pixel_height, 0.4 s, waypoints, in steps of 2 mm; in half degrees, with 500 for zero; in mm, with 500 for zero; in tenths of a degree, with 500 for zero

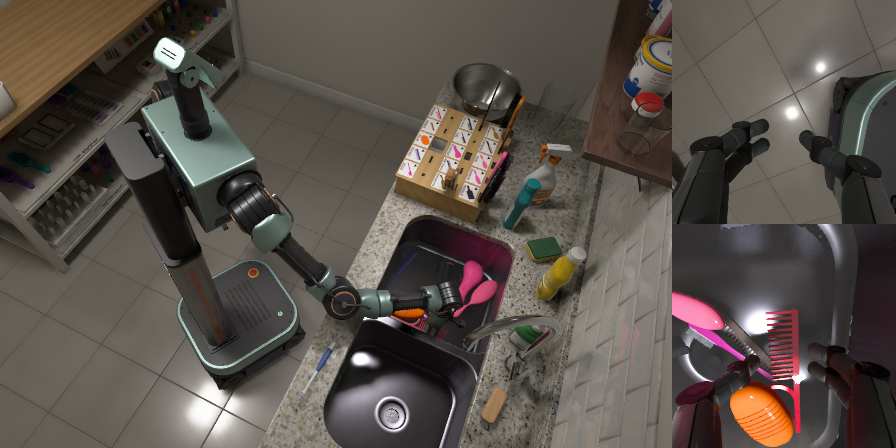R 363 1446 560, 0 100 0, -43 0 -90, 51, tips 0 -35 145, 12 34 146, -12 34 146. L -449 1807 1182, -1 99 15, 54 14 -83, 32, tips 0 25 145, 12 -24 147, -12 -23 146. Base. Camera 2193, 3 84 55, 100 -4 0

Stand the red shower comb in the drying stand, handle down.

R429328365500500499501t500500500i500500500m500500500 L221222193500500500501t500500500i500501500m500499500 B500500500
